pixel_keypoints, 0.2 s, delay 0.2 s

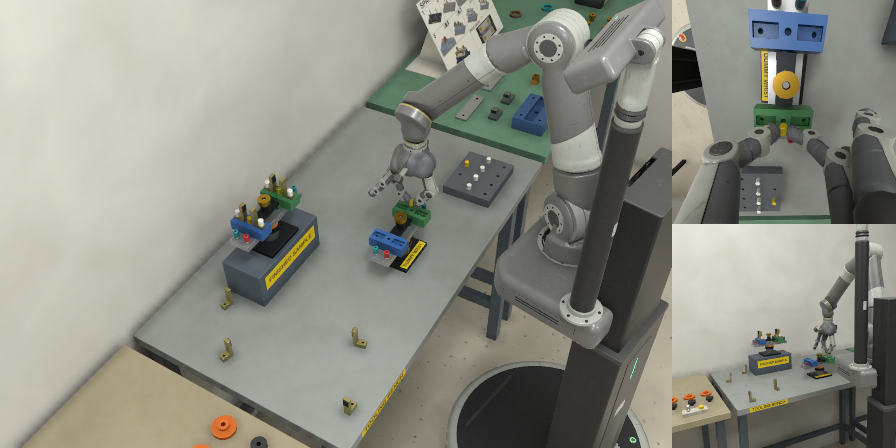R 200 -69 1994, 3 71 71, -84 -36 40, 6, tips 0 -17 175, 30 102 174, 0 13 177, -30 94 176. Base. Camera 1494, -6 -72 -69

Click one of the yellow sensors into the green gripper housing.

R576408500577462501571459500t500515493i500507496m500476488r500500500 B500500500
